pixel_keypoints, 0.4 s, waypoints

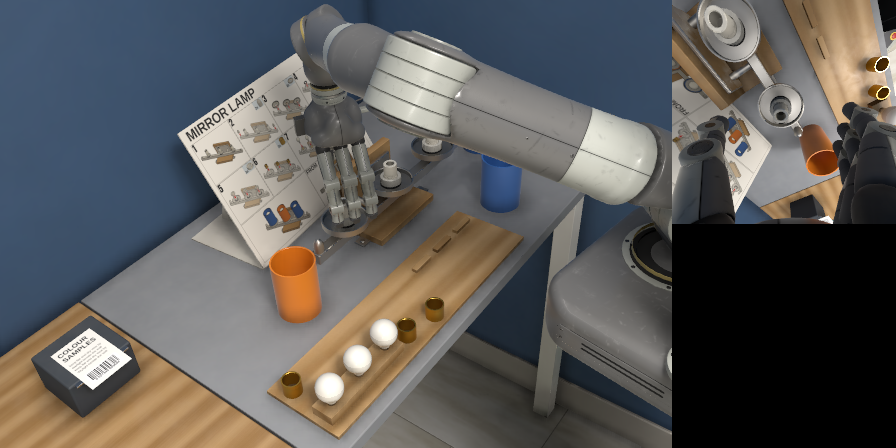R 7 -69 1342, 10 80 59, 29 55 -79, 151, tips 0 -89 177, 30 86 179, 0 86 179, -30 86 179. Base. Camera 948, -9 -78 -62

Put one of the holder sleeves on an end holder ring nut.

R486385468472450457519499485t500514499i500481500m500481500r500480500 B500500500
